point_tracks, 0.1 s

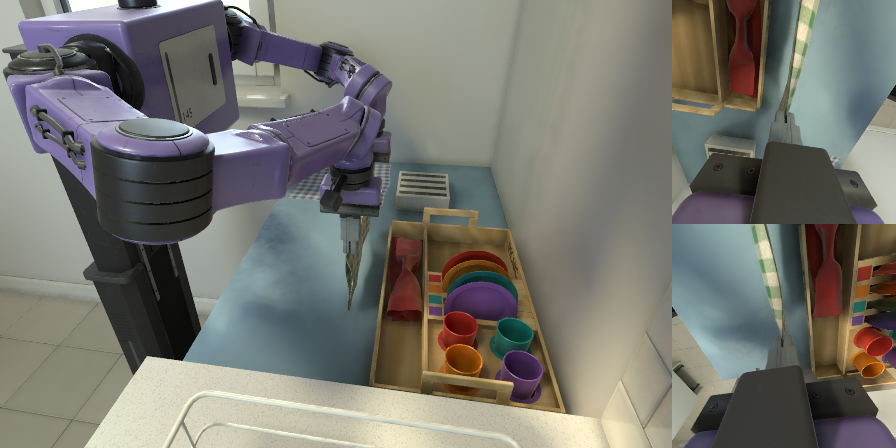R 26 35 739, 1 85 53, 98 8 -16, 2. L 65 -76 911, 2 85 53, -98 -8 16, 2. Base. Camera 1405, -2 -84 -54
0: (350.3, 181.2, 0.675)
1: (343.7, 242.6, 0.741)
2: (356.2, 243.8, 0.737)
10: (366.1, 134.2, 0.847)
11: (360.0, 187.4, 0.913)
12: (370.2, 188.1, 0.909)
base: (0.000, 0.000, 0.000)

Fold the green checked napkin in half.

0: (359.7, 177.9, 0.685)
1: (352.6, 238.7, 0.751)
2: (365.5, 239.7, 0.747)
10: (373.7, 131.5, 0.856)
11: (367.1, 184.4, 0.922)
12: (377.7, 185.0, 0.918)
